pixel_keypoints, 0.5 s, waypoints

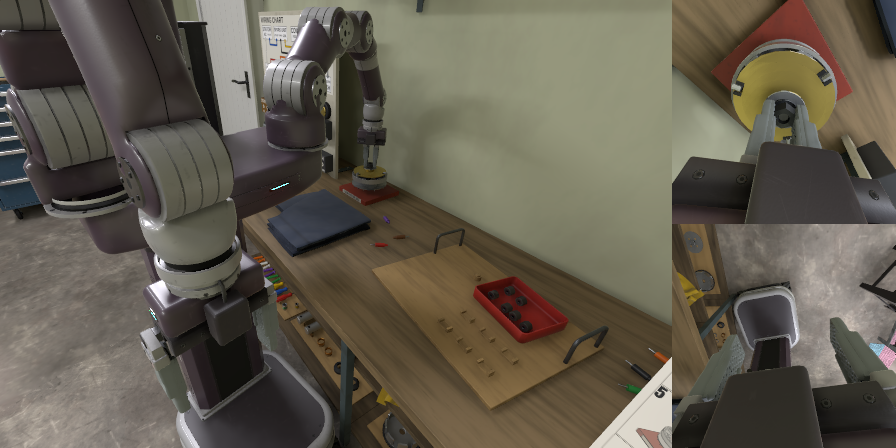R -119 151 367, -1 86 51, -72 35 -60, 94. L 124 -220 1215, -1 86 51, -97 -12 19, 21. Base. Camera 555, 1 -86 -51

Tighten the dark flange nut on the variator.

R368578499434662499338758499 L535358500526407499541408501
